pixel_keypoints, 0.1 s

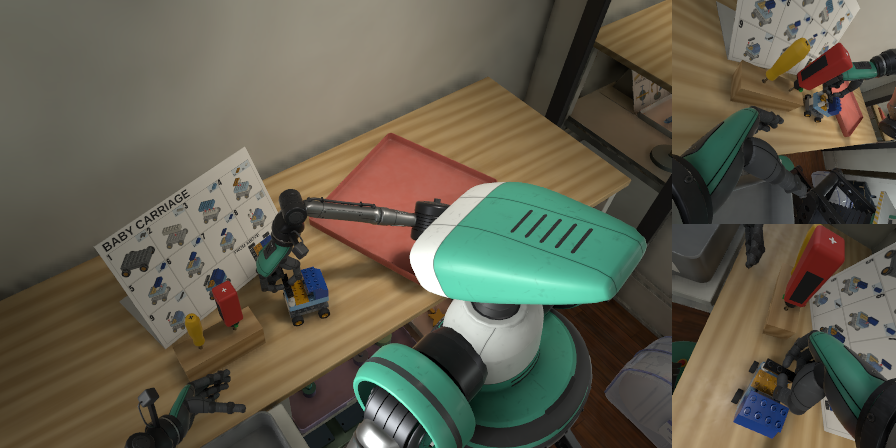R -113 144 1328, 35 64 69, -90 44 5, 4, tips 17 33 107, 18 59 108, 6 45 63, -10 43 56, -22 42 51. L -210 337 1155, 91 -8 41, 42 32 -85, 96, tips 15 12 123, 21 -106 124, 4 -106 125, -13 -107 122, -28 -104 102. Base. Camera 1225, 0 -64 -77

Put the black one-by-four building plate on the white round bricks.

R428550505454593505447598505t500507496i501493496m500500500r500500500l501500500 L335766500t500500500i500500500m500500500 B500500500
